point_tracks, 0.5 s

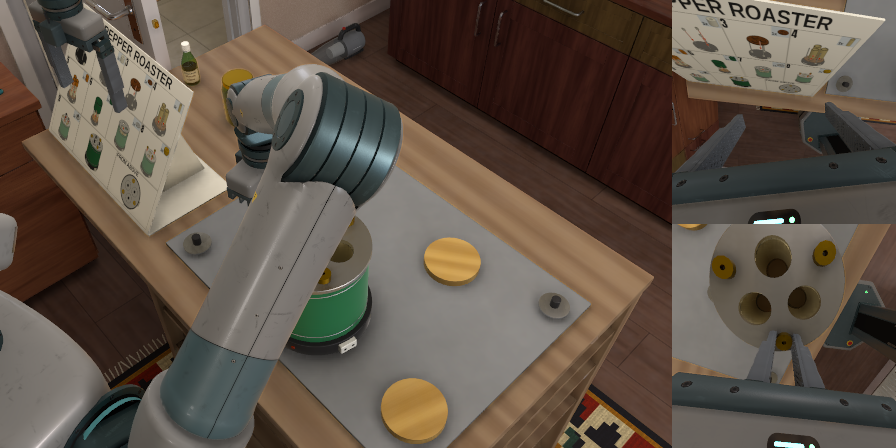R -105 8 1116, 1 67 75, -55 63 -55, 24. L -446 -243 1232, 1 66 75, 84 40 -36, 128. Base. Camera 1056, -1 -66 -75
0: (265.6, 176.0, 1.027)
1: (279.8, 219.8, 1.129)
2: (263.8, 236.6, 1.104)
10: (71.2, 32.9, 1.143)
11: (120.4, 103.8, 1.206)
12: (62.7, 77.4, 1.259)
base: (0.000, 0.000, 0.000)

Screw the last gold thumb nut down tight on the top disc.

0: (266.0, 175.7, 1.027)
1: (283.2, 216.9, 1.133)
2: (261.0, 239.0, 1.101)
10: (71.2, 32.9, 1.142)
11: (120.4, 103.8, 1.205)
12: (62.6, 77.4, 1.259)
